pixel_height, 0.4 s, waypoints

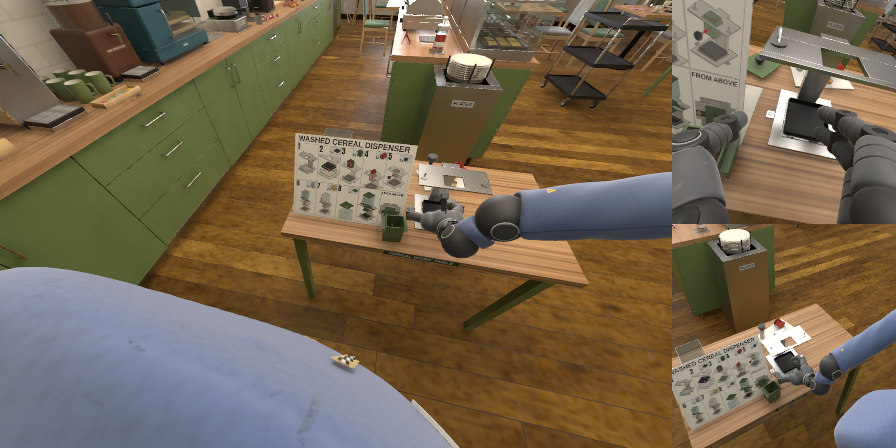R 310 556 502, 14 53 83, 99 -12 -9, 91, tips 0 -60 177, 15 53 178, -15 53 178. Base. Camera 686, 0 78 62, 100 0 0

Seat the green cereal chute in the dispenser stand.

R410217134496497498494t500504500i500497500m500497500 B500500500
